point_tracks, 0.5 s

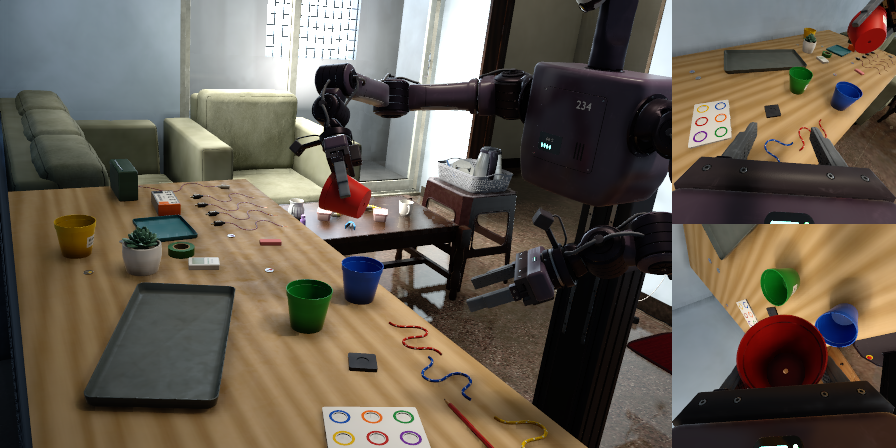R 23 -49 1293, 16 92 -36, 14 34 93, 78. L 237 114 1064, -85 34 40, 28 -34 90, 75. Base. Camera 607, 9 -94 -33
0: (336.7, 147.3, 1.337)
1: (343.2, 189.6, 1.248)
2: (349.1, 207.9, 1.339)
10: (547.6, 269.0, 1.017)
11: (479.0, 279.6, 1.107)
12: (474.3, 304.3, 1.022)
base: (0.000, 0.000, 0.000)

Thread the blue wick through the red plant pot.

0: (328.7, 163.9, 1.297)
1: (348.7, 188.2, 1.186)
2: (369.0, 210.5, 1.262)
10: (528.6, 307.2, 1.021)
11: (465.0, 324.2, 1.107)
12: (460.0, 347.8, 1.031)
